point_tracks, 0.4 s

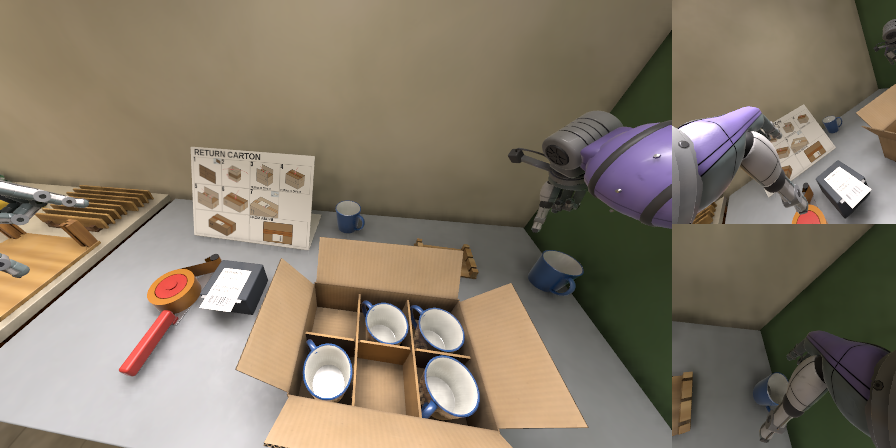R 494 -16 524, 11 84 52, 81 -38 45, 72, tips 15 -13 123, 15 105 124, 6 43 74, -10 40 66. L -407 11 317, 32 46 82, -35 87 -35, 66, tips 15 9 124, 15 -100 126, 6 -43 74, -10 -40 66. Base. Head 7 41. Camera 1339, 0 -75 -66
0: (568.5, 166.2, 0.462)
1: (538.2, 223.9, 0.504)
2: (553.5, 209.4, 0.545)
3: (0.015, -0.013, 0.123)
4: (0.015, 0.105, 0.124)
5: (0.006, 0.043, 0.074)
6: (-0.010, 0.040, 0.066)
10: (-122.9, 177.1, 0.218)
11: (21.9, 258.9, 0.302)
12: (70.7, 205.4, 0.332)
13: (0.015, 0.009, 0.124)
14: (0.015, -0.100, 0.126)
15: (0.006, -0.043, 0.074)
16: (-0.010, -0.040, 0.066)
base: (0.000, 0.000, 0.000)
head: (0.131, 0.720)

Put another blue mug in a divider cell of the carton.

0: (612.0, 175.6, 0.460)
1: (581.9, 233.6, 0.499)
2: (594.2, 218.0, 0.539)
3: (0.015, -0.012, 0.123)
10: (-122.8, 177.1, 0.218)
11: (21.9, 258.9, 0.302)
12: (70.8, 205.4, 0.332)
14: (0.015, -0.102, 0.125)
16: (-0.010, -0.040, 0.065)
